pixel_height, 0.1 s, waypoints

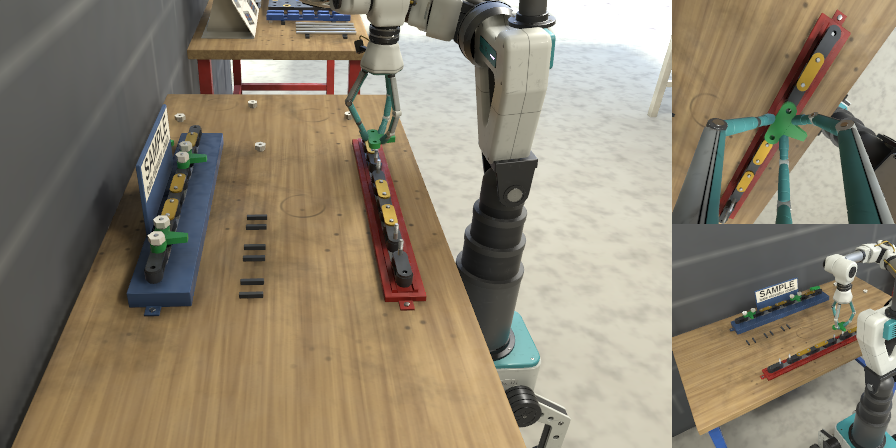R 101 556 1240, -1 100 0, 100 1 5, 26, tips 0 -21 199, 15 10 198, -17 9 198. Base. Camera 666, 1 53 85, 100 -3 0

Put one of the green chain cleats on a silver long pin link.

R381144095499500499486t500524492i486481493m513481493 B500500500
